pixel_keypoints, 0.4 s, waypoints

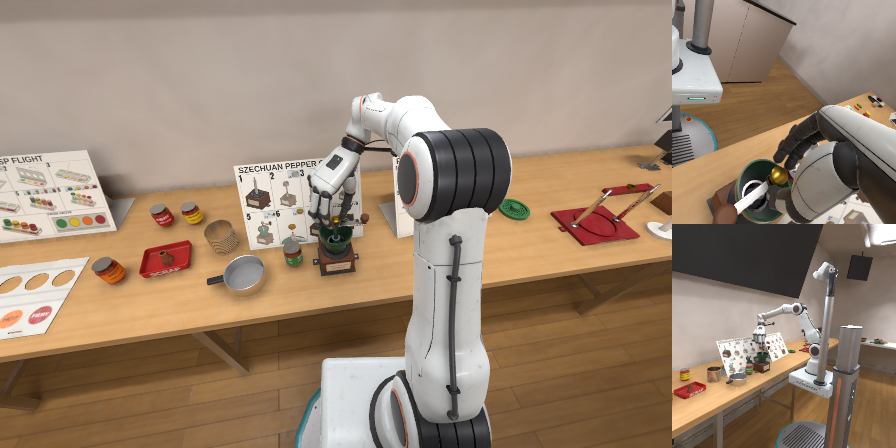R -2 -19 733, 1 75 67, -77 44 -47, 35, tips 21 38 176, 33 94 178, 9 95 178, -14 57 94, -30 55 84. Base. Head -1 48. Camera 1550, 0 -67 -75

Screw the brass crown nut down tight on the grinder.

R499441487503485494494495507t500505500i500491499m500490500r500500499l501500500 B500500500
